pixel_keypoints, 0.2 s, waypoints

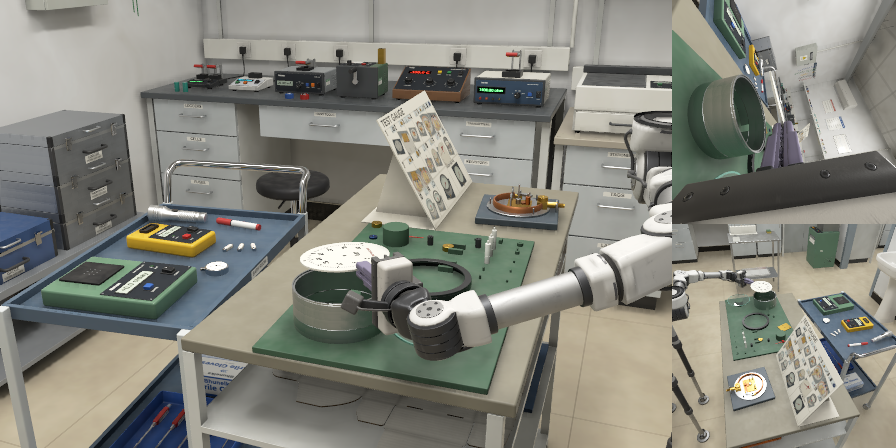R 46 75 1171, -39 -30 87, -3 -94 -34, 2. Base. Camera 632, -2 -94 -35

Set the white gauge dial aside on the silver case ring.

R561646512526607510526592511 B500500500
